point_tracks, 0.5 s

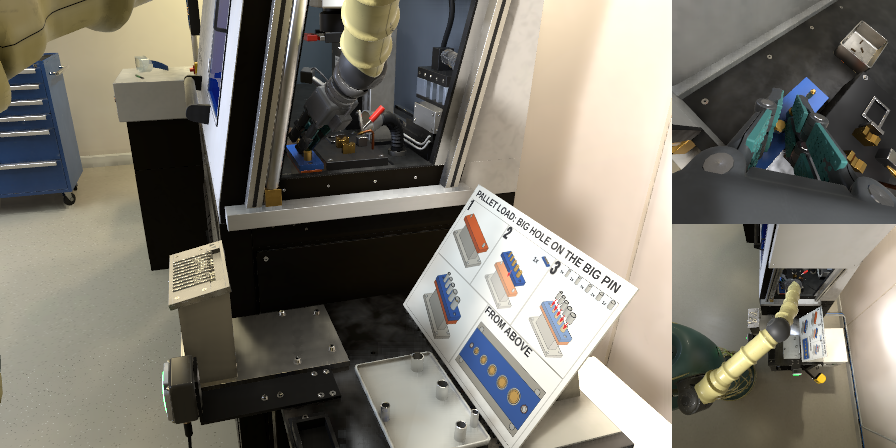R -68 -179 1105, -50 45 74, 69 -30 66, 15. Camera 630, 0 -91 -41
0: (331.0, 102.1, 1.017)
1: (296.3, 139.3, 1.094)
2: (308.4, 136.0, 1.117)

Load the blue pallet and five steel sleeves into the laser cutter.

0: (331.2, 102.2, 1.017)
1: (294.3, 139.9, 1.090)
2: (310.6, 135.6, 1.121)
